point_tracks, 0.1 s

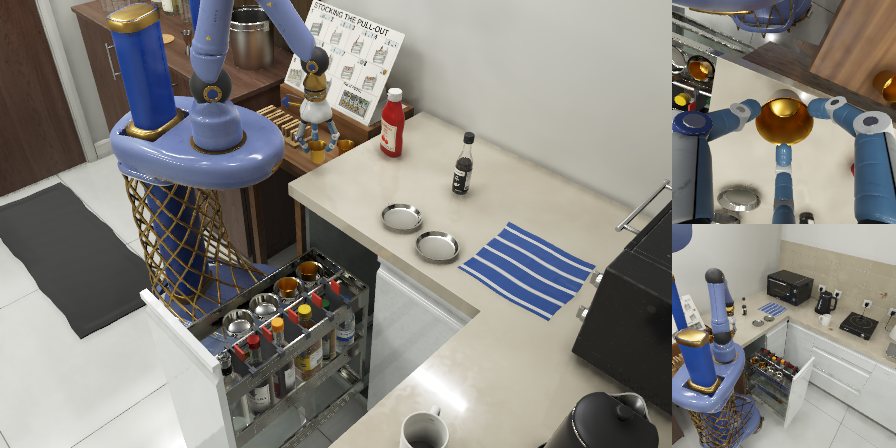R -55 -226 1673, 0 76 65, 80 -39 46, 53, tips 0 -34 146, 30 17 146, -30 17 146. Base. Camera 1480, 1 -76 -65
0: (314.8, 105.7, 1.595)
1: (305.1, 147.5, 1.657)
2: (326.0, 139.0, 1.690)
3: (0.000, -0.034, 0.146)
4: (0.030, 0.017, 0.146)
5: (-0.030, 0.017, 0.146)
base: (0.000, 0.000, 0.000)

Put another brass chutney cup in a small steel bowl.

0: (309.7, 114.1, 1.552)
1: (302.1, 155.8, 1.617)
2: (319.4, 149.0, 1.643)
3: (0.000, -0.027, 0.144)
4: (0.024, 0.012, 0.144)
5: (-0.023, 0.013, 0.144)
